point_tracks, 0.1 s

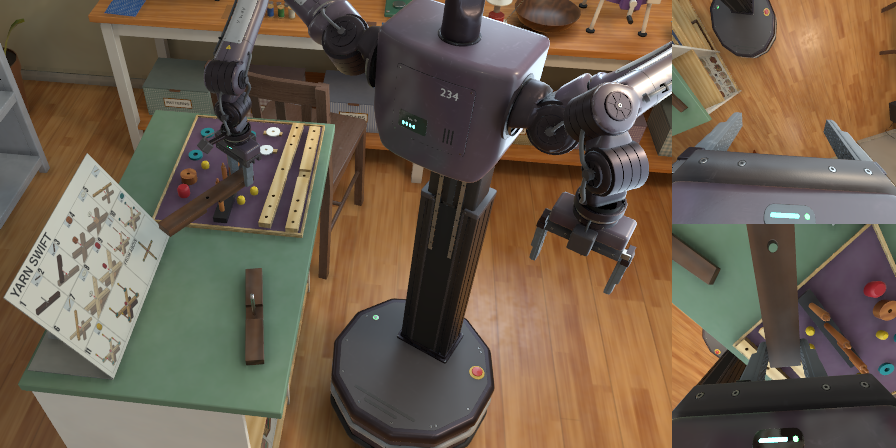R -232 -117 1629, -1 69 72, -74 -49 46, 40. L 370 69 1039, -1 69 72, 83 41 -38, 110. Base. Camera 2084, 1 -69 -72
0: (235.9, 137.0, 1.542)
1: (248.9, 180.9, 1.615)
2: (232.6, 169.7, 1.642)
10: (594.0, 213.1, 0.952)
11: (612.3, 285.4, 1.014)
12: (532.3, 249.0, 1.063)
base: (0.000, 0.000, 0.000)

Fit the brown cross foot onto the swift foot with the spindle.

0: (242.1, 152.3, 1.514)
1: (252.3, 196.1, 1.587)
2: (240.4, 185.2, 1.613)
10: (594.2, 213.0, 0.952)
11: (612.4, 285.3, 1.014)
12: (532.4, 248.9, 1.063)
